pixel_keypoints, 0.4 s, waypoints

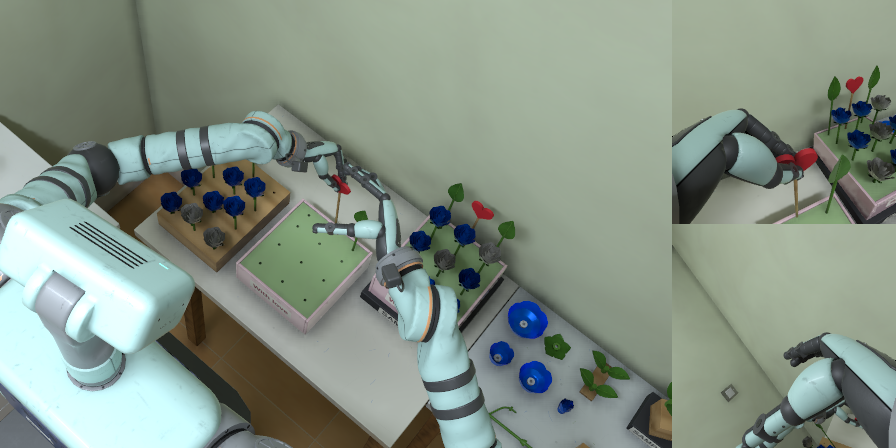R -1 -35 1104, -91 -37 21, 42 -83 37, 81, tips 13 -10 103, 18 89 104, 3 90 105. L 7 -78 1510, 39 74 54, -64 64 -42, 4, tips 12 -29 105, 18 -44 106, 3 -47 105. Base. Camera 1537, 10 -48 -87

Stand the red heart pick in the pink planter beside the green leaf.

R579509500483506500513417500 L479360503500443503506434502t501496499i500499500m500500500 B500500500
